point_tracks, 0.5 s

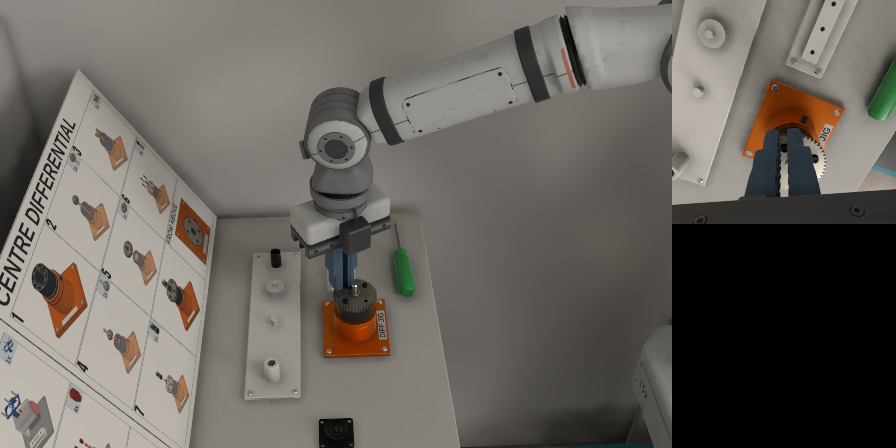R 7 66 1019, 1 76 65, 87 -33 36, 5. Base. Camera 794, -2 -76 -65
0: (339.5, 201.8, 0.941)
1: (331.7, 279.3, 1.015)
2: (349.3, 272.2, 1.024)
base: (0.000, 0.000, 0.000)

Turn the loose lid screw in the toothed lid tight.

0: (341.7, 200.6, 0.941)
1: (334.6, 275.9, 1.018)
2: (350.1, 273.3, 1.021)
